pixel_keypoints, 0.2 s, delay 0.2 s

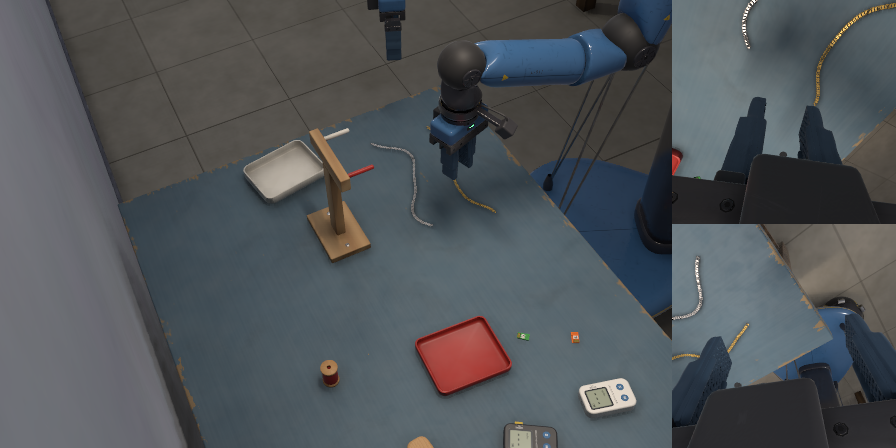R 113 -370 1608, 8 64 77, 0 -77 64, 94. L 215 -105 1433, 9 64 76, 73 -56 39, 30. Camera 1988, -8 -64 -77

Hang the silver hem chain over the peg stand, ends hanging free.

R553146500 L587323567599388558574400568
